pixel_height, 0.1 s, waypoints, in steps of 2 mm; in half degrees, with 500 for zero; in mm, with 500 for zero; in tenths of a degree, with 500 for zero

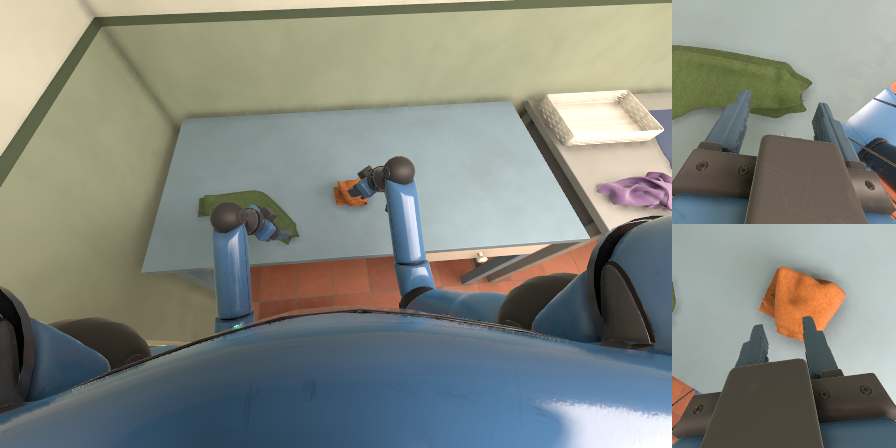R 70 667 461, -36 85 38, 73 0 68, 40. L -182 694 339, 26 90 35, 68 9 -73, 70. Base. Camera 1581, 0 90 45, 100 0 0

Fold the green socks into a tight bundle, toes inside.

R356187457500499499500 L277225443499498499500 B500500500
